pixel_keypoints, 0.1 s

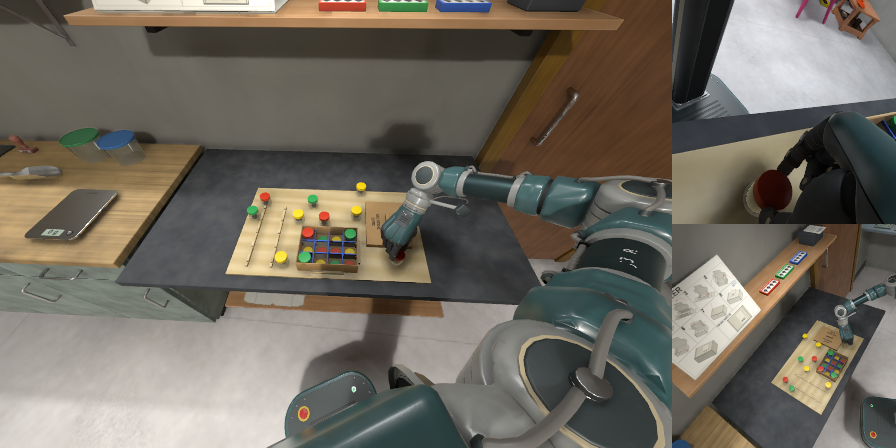R 179 82 641, 8 67 74, -74 53 -41, 17, tips 15 24 125, 15 70 126, 6 43 72, -10 41 64, -21 39 58. Base. Head -21 52. Camera 608, 0 -61 -79

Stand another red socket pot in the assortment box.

R565492476562533474557540483t501505499i500496499m500500498r500500498l500500498 B500500500
